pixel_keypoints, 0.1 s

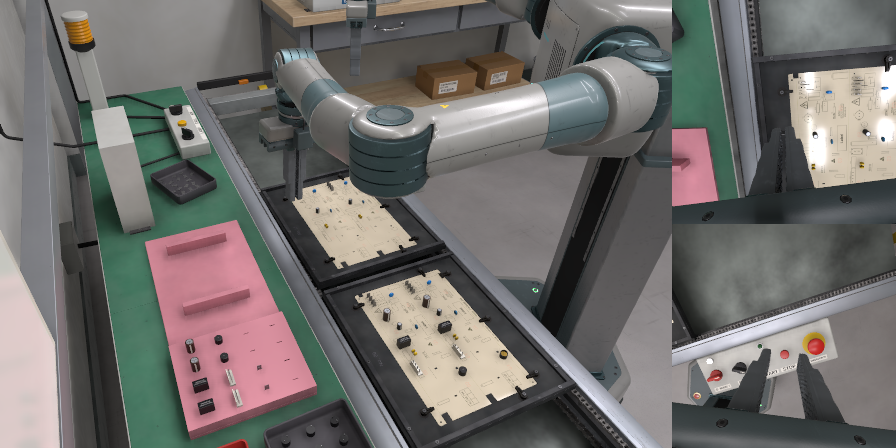R 47 -394 1332, -1 79 62, 4 -62 79, 36. L -86 -63 1086, -6 80 59, 87 -25 43, 5. Base. Camera 662, 1 -79 -62

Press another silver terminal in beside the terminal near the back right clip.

R519192500 L462363548466437544458440547 B500500500
